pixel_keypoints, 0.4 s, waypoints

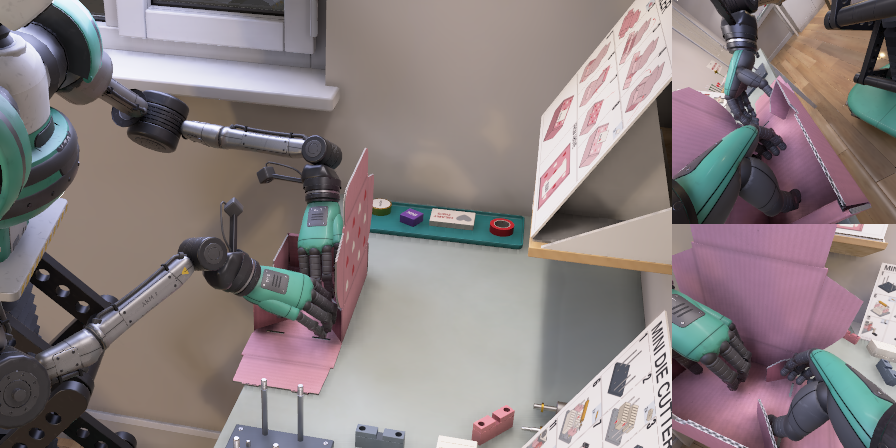R -53 142 1538, 19 56 80, 97 1 -24, 60, tips 16 9 124, 21 84 125, 4 85 125, -12 85 121, -27 87 109. L -29 100 1655, 14 88 44, 17 -46 87, 60, tips 14 -12 124, 21 -88 125, 4 -87 125, -12 -87 122, -27 -88 110. Base. Camera 1704, 2 -88 -48

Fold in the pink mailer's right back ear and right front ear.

R452567508435624510503627504t500477498i500521499m500516500r500515500l500513496 L473498504487570505478609503t501504500i500501501m500500500r500500500l499499499
